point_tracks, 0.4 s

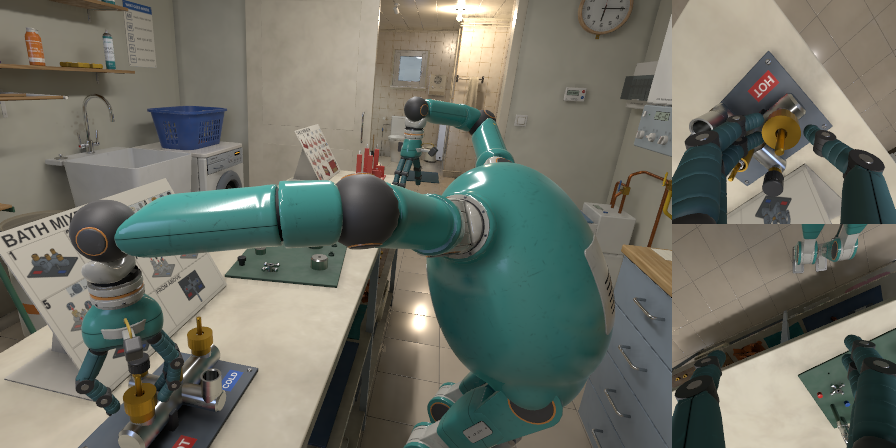R 231 -125 1318, -4 94 34, -57 25 -78, 126, tips 0 -75 146, 12 74 147, -12 74 147. L -266 229 554, -1 94 34, -86 17 -49, 43, tips 0 31 145, 12 -30 147, -12 -29 147. Base. Camera 501, 5 -94 -33
0: (411.3, 146.3, 1.278)
1: (417.1, 180.1, 1.375)
2: (397.0, 188.3, 1.261)
3: (0.000, -0.075, 0.146)
4: (0.012, 0.074, 0.147)
5: (-0.012, 0.074, 0.147)
10: (121.7, 315.8, 0.514)
11: (110.1, 402.3, 0.539)
12: (161.5, 384.9, 0.569)
13: (0.000, 0.031, 0.145)
14: (0.012, -0.030, 0.147)
15: (-0.012, -0.029, 0.147)
base: (0.000, 0.000, 0.000)

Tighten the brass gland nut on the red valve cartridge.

10: (123.0, 317.6, 0.510)
11: (123.6, 412.4, 0.523)
12: (149.5, 377.4, 0.582)
13: (0.000, 0.030, 0.145)
15: (-0.012, -0.030, 0.147)
